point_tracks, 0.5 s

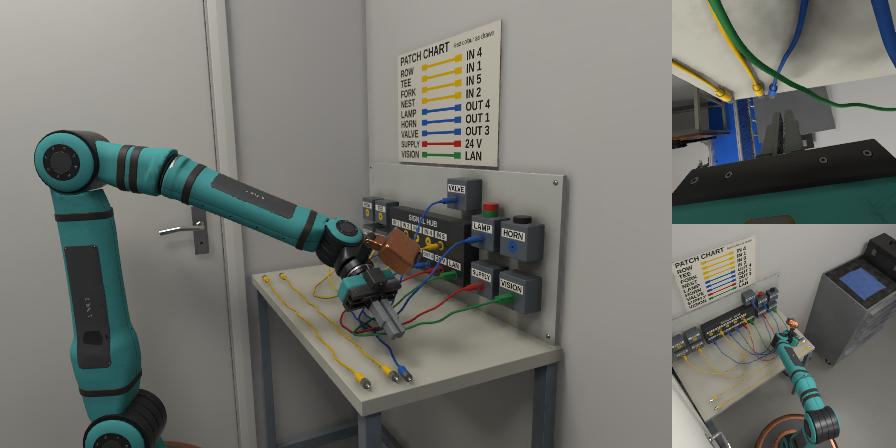R 106 191 834, 45 68 -59, 85 -11 52, 5. Camera 406, -3 -98 -18
0: (362.1, 279.5, 0.904)
1: (388.8, 331.1, 0.827)
2: (399.5, 327.9, 0.840)

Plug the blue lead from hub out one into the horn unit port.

0: (363.8, 281.5, 0.903)
1: (389.4, 333.6, 0.825)
2: (401.4, 330.1, 0.839)
